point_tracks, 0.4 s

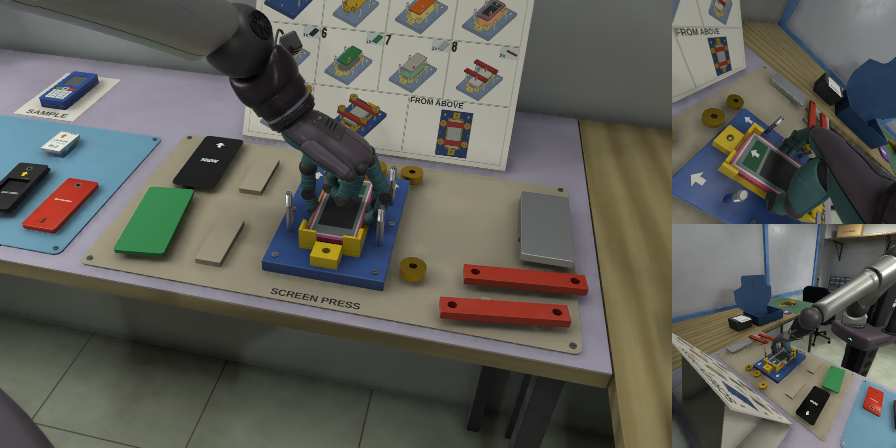R 7 -22 779, -1 80 61, 97 15 -17, 57, tips 16 11 124, 24 83 125, 6 83 125, -10 42 56, -22 42 51. Camera 503, 2 -78 -62
0: (342.4, 119.3, 0.706)
1: (310.5, 201.0, 0.785)
2: (370.9, 209.8, 0.772)
3: (0.016, 0.011, 0.124)
4: (0.024, 0.083, 0.125)
5: (0.006, 0.083, 0.125)
6: (-0.010, 0.042, 0.056)
7: (-0.022, 0.042, 0.051)

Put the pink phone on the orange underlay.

0: (342.3, 119.8, 0.706)
1: (308.4, 201.1, 0.786)
2: (372.7, 210.5, 0.772)
3: (0.015, 0.008, 0.124)
4: (0.024, 0.087, 0.125)
5: (0.006, 0.087, 0.125)
6: (-0.011, 0.042, 0.056)
